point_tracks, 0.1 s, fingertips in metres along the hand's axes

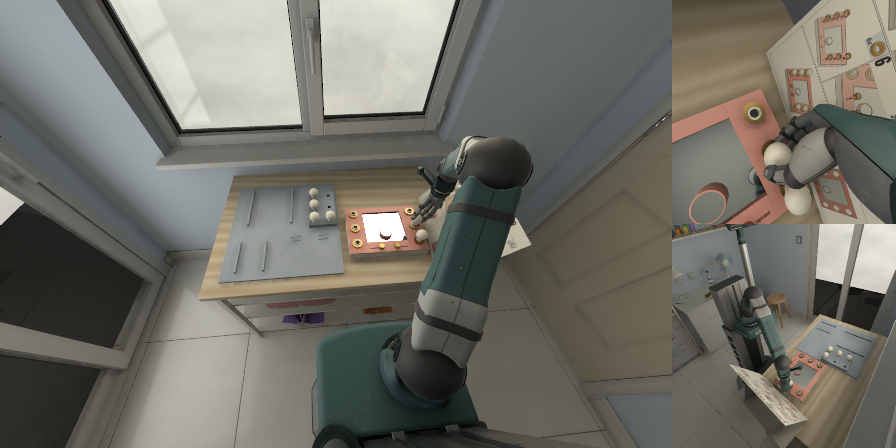R 317 -24 885, -54 70 47, 72 9 69, 33, tips 16 23 124, 24 70 125, 6 71 125. Base. Head -5 52. Camera 1528, 0 -62 -79
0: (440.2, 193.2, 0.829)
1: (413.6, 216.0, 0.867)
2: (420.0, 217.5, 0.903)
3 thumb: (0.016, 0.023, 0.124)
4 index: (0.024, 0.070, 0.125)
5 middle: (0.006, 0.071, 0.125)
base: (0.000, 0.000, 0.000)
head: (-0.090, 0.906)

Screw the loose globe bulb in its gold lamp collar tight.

0: (445.7, 200.5, 0.807)
1: (414.3, 215.3, 0.875)
2: (420.6, 219.2, 0.893)
3 thumb: (0.015, 0.041, 0.120)
4 index: (0.023, 0.062, 0.123)
5 middle: (0.006, 0.063, 0.122)
